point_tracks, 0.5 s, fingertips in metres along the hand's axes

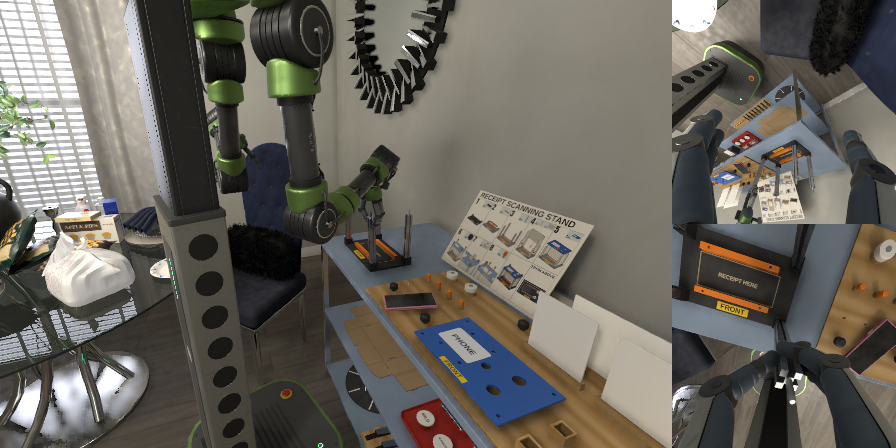R 124 -5 1129, 12 90 42, 65 25 -72, 3, tips 0 -13 143, 12 0 144, -12 14 146. L -388 -245 1442, 31 93 18, 45 -31 84, 126, tips 0 75 145, 12 -74 147, -12 -74 147. Base. Camera 582, -2 -94 -34
0: (368.5, 188.6, 1.078)
1: (368.7, 220.7, 1.137)
2: (373.7, 222.3, 1.120)
3 thumb: (0.000, -0.013, 0.143)
4 index: (0.012, 0.000, 0.144)
5 middle: (-0.012, 0.014, 0.146)
10: (236.6, 140.6, 1.420)
11: (257.4, 164.6, 1.503)
12: (235.0, 170.3, 1.381)
13 thumb: (0.000, 0.075, 0.145)
14 index: (0.012, -0.074, 0.147)
15 middle: (-0.012, -0.074, 0.147)
base: (0.000, 0.000, 0.000)

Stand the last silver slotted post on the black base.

0: (371.9, 186.9, 1.112)
1: (371.0, 220.0, 1.157)
2: (375.3, 221.1, 1.143)
3 thumb: (0.000, 0.005, 0.135)
4 index: (0.012, -0.003, 0.143)
5 middle: (-0.012, -0.016, 0.129)
10: (236.7, 140.6, 1.421)
11: (257.4, 164.6, 1.504)
12: (235.1, 170.3, 1.381)
